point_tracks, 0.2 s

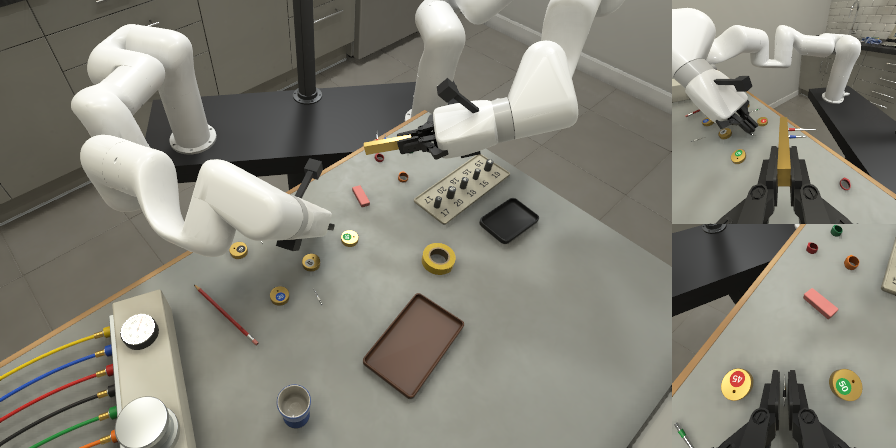R -46 -8 924, 24 2 97, 93 28 -23, 8. L 142 -156 888, -94 18 29, 5 -77 63, 11. Camera 757, 0 -63 -77
0: (291.5, 216.8, 0.808)
1: (305.0, 216.8, 0.928)
2: (318.1, 220.8, 0.921)
10: (476.3, 125.2, 0.853)
11: (410.3, 135.0, 0.898)
12: (411.1, 145.8, 0.878)

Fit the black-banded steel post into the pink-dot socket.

0: (291.9, 217.4, 0.809)
1: (305.0, 217.3, 0.928)
2: (318.6, 221.4, 0.922)
10: (476.4, 125.2, 0.853)
11: (410.6, 136.7, 0.894)
12: (411.1, 143.7, 0.881)
